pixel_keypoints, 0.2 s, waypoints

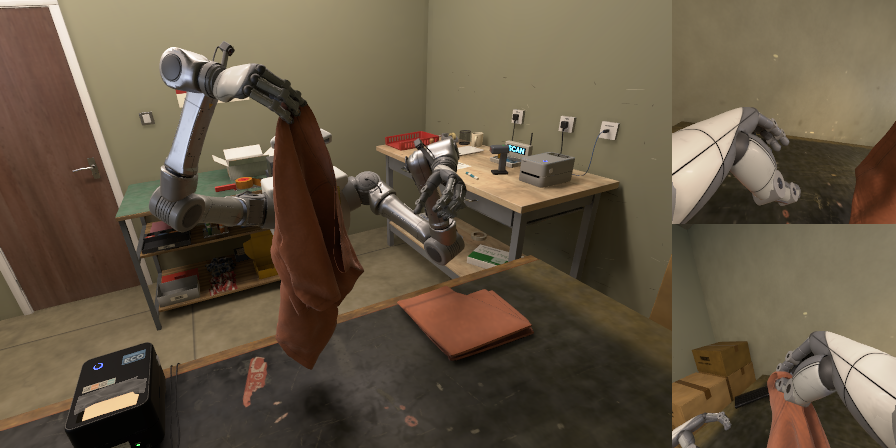R -80 -222 703, 82 45 34, 38 1 -92, 0, tips 19 53 131, 27 62 137, 7 59 135, -12 53 132. L 219 -36 879, -58 78 -24, -46 -7 89, 59, tips 12 -13 134, 25 -88 135, 6 -89 135, -11 -89 131. Base. Camera 768, -8 -90 -42

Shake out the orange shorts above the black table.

R401268498456326512460321514t504531481i493471485m499487493r500499499 L623421469584475481601479483t500500500i500500500m500500500r500500500 B500500500
